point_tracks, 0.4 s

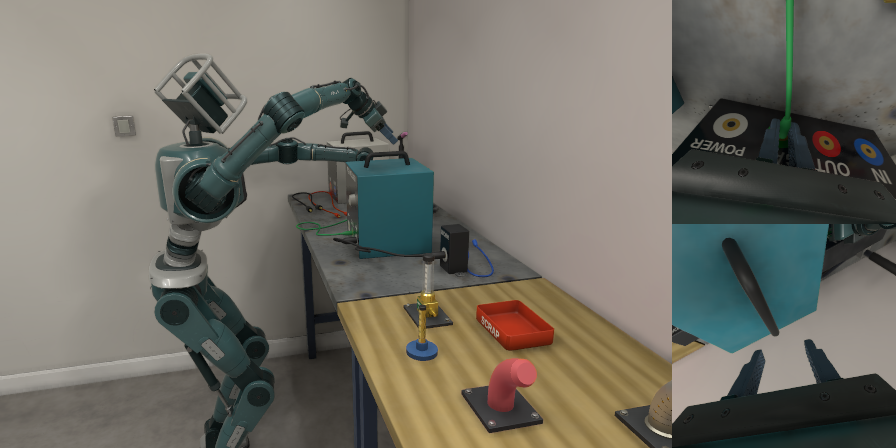R 176 -283 1643, 66 56 50, -14 -56 82, 56. L 193 -78 2023, 39 85 35, -19 -29 94, 13. Base. Camera 1487, -3 -95 -30
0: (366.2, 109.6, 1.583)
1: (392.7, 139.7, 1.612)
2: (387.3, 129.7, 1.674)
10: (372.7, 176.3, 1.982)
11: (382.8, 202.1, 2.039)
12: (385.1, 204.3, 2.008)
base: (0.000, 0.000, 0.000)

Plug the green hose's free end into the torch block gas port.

0: (367.2, 110.1, 1.585)
1: (393.6, 140.2, 1.613)
2: (388.2, 130.2, 1.675)
10: (373.7, 175.9, 1.983)
11: (385.2, 201.6, 2.034)
12: (386.6, 202.9, 2.015)
